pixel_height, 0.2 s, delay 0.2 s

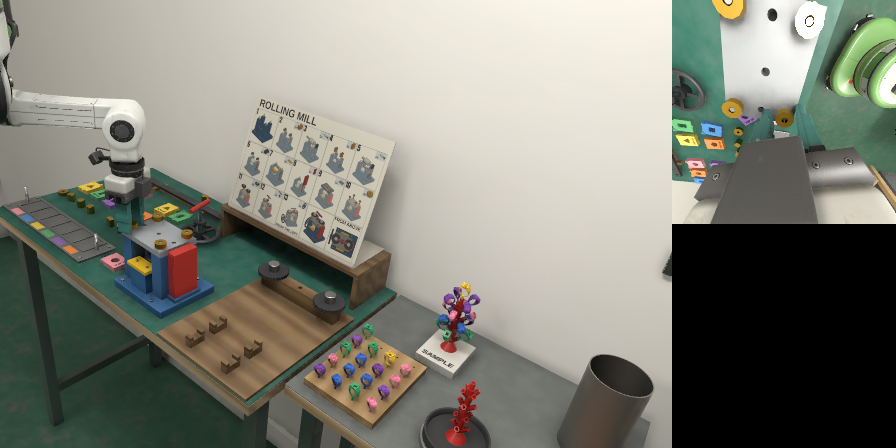R -384 584 1031, 0 100 0, -26 0 -96, 34. Base. Camera 741, 6 46 89, 99 -12 0

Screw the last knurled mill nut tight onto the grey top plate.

R130222158500402500500 B500500500
